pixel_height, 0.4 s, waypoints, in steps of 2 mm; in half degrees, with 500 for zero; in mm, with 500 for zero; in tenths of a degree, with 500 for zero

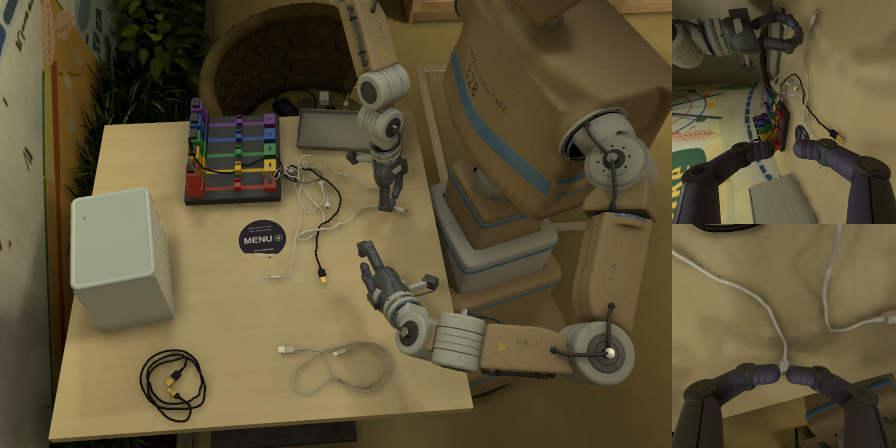R 141 1096 825, 20 98 -8, 37 0 93, 4, tips 0 -11 129, 0 9 129. L 59 988 614, -38 37 85, 15 93 -34, 16, tips 0 17 130, 0 -16 131. Base. Camera 1124, 1 82 57, 100 -1 0

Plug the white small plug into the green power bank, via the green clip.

R393208000500502501505t500498502i500503502 L360256068500500500501t500500500i500500500 B500500500
